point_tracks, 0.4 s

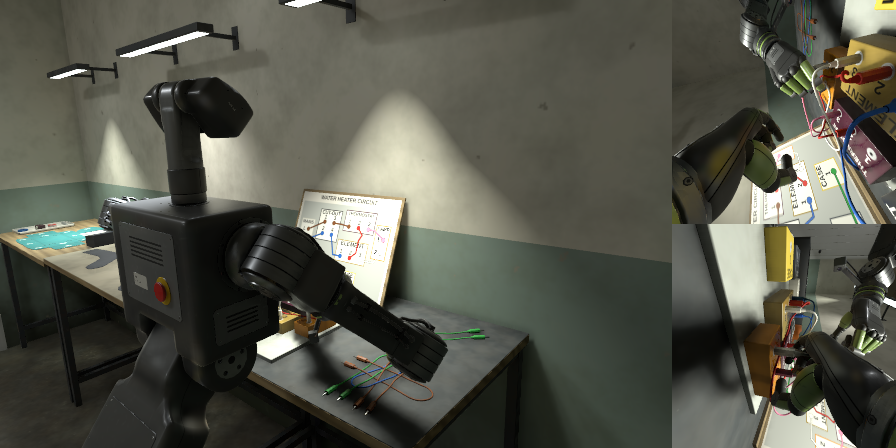R -43 250 1265, 33 44 84, -88 -17 44, 13, tips 18 28 107, 17 69 108, 6 43 74, -10 41 65, -21 39 59. L -115 130 1335, 72 29 63, -66 0 75, 12, tips 17 -28 106, 17 -66 108, 6 -43 74, -10 -40 67, -21 -39 60. Base. Camera 564, -4 -98 -21
0: (302.8, 299.2, 1.165)
1: (324.7, 313.3, 1.258)
2: (314.4, 310.3, 1.272)
3: (0.018, 0.028, 0.107)
4: (0.017, 0.069, 0.108)
5: (0.006, 0.043, 0.074)
6: (-0.010, 0.041, 0.065)
7: (-0.021, 0.039, 0.059)
10: (263.3, 257.1, 1.259)
11: (293.2, 266.5, 1.347)
12: (299.6, 267.4, 1.323)
13: (0.017, -0.028, 0.106)
14: (0.017, -0.066, 0.108)
15: (0.006, -0.043, 0.074)
16: (-0.010, -0.040, 0.067)
17: (-0.021, -0.039, 0.060)
base: (0.000, 0.000, 0.000)

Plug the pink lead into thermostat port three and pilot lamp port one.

0: (300.4, 291.1, 1.144)
1: (322.8, 306.5, 1.237)
2: (312.7, 303.7, 1.251)
4: (0.018, 0.066, 0.108)
5: (0.007, 0.043, 0.075)
6: (-0.010, 0.040, 0.066)
10: (263.4, 257.2, 1.259)
11: (293.2, 266.6, 1.347)
12: (299.7, 267.4, 1.323)
13: (0.017, -0.027, 0.106)
15: (0.006, -0.043, 0.075)
16: (-0.010, -0.041, 0.067)
17: (-0.021, -0.039, 0.059)
